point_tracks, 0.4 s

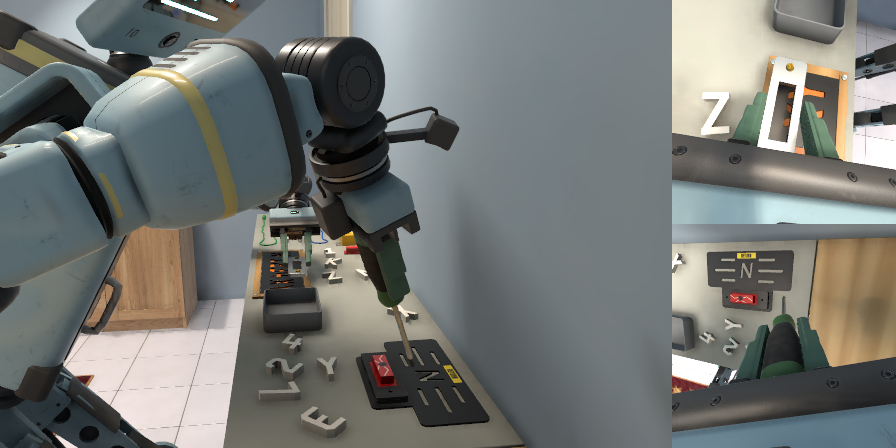R 52 53 552, 28 81 52, 40 40 -83, 29. L -83 77 1165, 8 84 -54, -100 4 -9, 37. Base. Camera 381, -1 -98 -22
0: (355.3, 173.5, 0.489)
1: (375.5, 264.0, 0.572)
2: (398.6, 287.1, 0.531)
10: (293.5, 212.4, 1.230)
11: (282.6, 259.8, 1.163)
12: (309.3, 258.6, 1.168)
base: (0.000, 0.000, 0.000)

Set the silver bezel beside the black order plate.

0: (355.1, 173.2, 0.489)
1: (381.8, 270.2, 0.560)
2: (391.3, 279.6, 0.543)
10: (293.7, 224.4, 1.235)
11: (278.3, 272.6, 1.167)
12: (313.9, 270.8, 1.174)
